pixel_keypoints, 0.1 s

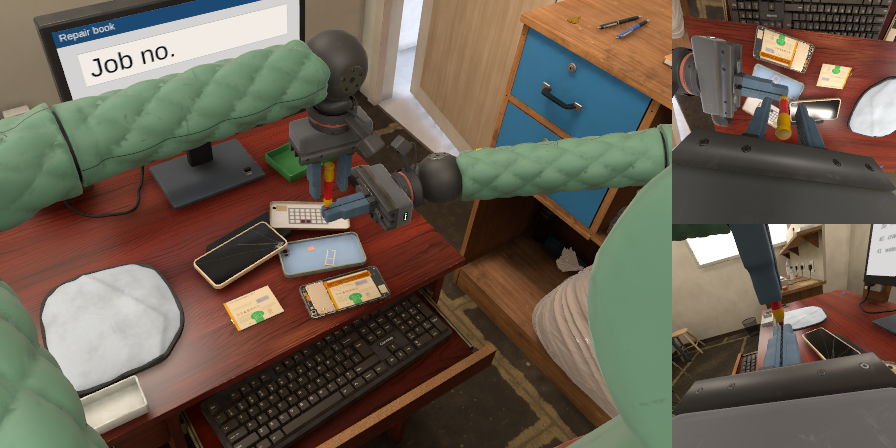R -9 -18 966, -91 29 -31, -42 -65 63, 1. L -11 -59 921, -4 70 71, -90 28 -33, 35. Base. Camera 824, 4 -70 -71

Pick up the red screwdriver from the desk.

R558451500496487501492476498 L494368520475466519507453518
